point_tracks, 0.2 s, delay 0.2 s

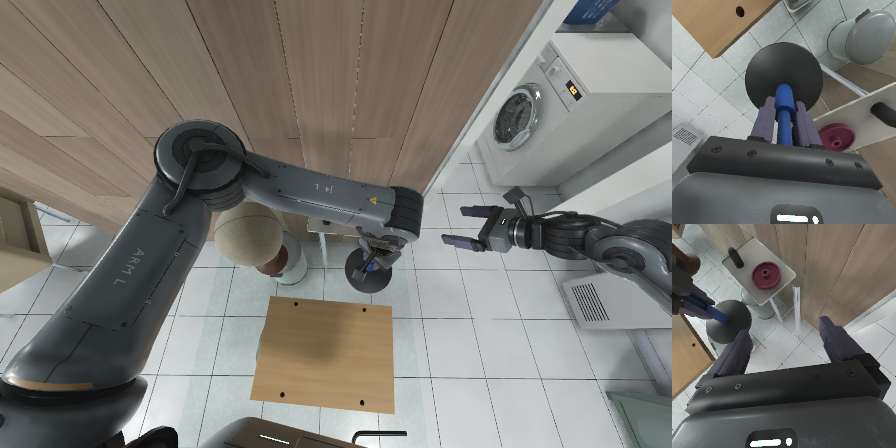R 315 3 582, -54 -10 84, 64 -69 33, 94. L 104 102 629, 0 43 90, -66 -68 32, 27. Base. Head 12 64. Camera 714, 0 -43 -90
0: (511.8, 229.8, 0.482)
1: (445.9, 239.8, 0.563)
2: (466.2, 209.3, 0.601)
10: (379.7, 244.8, 0.521)
11: (366.1, 253.5, 0.637)
12: (378.0, 265.6, 0.622)
base: (0.000, 0.000, 0.000)
head: (0.202, 1.122)

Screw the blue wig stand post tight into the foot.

0: (511.7, 229.7, 0.481)
1: (445.9, 239.7, 0.563)
2: (466.1, 209.1, 0.601)
10: (379.3, 244.8, 0.521)
11: (367.4, 254.1, 0.636)
12: (376.0, 265.1, 0.622)
base: (0.000, 0.000, 0.001)
